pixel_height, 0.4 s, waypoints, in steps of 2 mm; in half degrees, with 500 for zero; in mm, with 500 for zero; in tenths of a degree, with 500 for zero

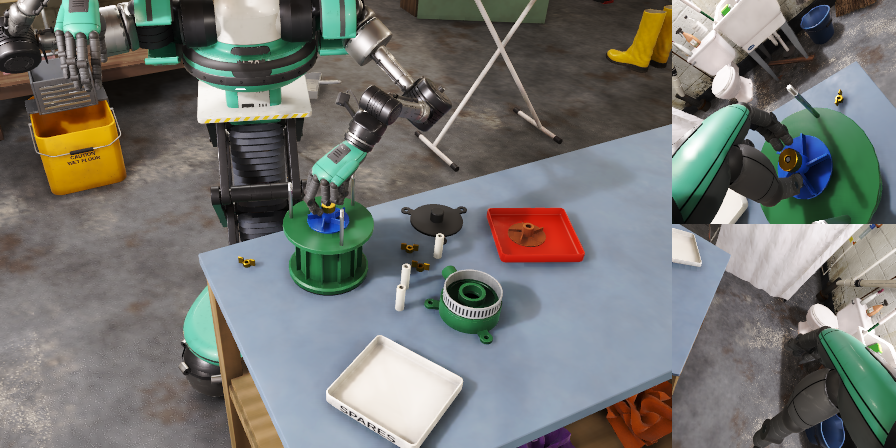R -437 542 1163, -1 100 -1, 14 0 -99, 96, tips 15 -12 123, 21 106 124, 4 106 125, -13 107 122, -28 104 102. L -9 788 1083, 0 100 0, 84 0 54, 36, tips 15 -22 124, 23 -72 125, 7 -73 125, -10 -40 66, -21 -39 60. Base. Camera 1782, 0 61 79, 100 -1 0

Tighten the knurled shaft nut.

R098068620500500500500 L329202497t500500500i500500500m500499500r500500500l500500500
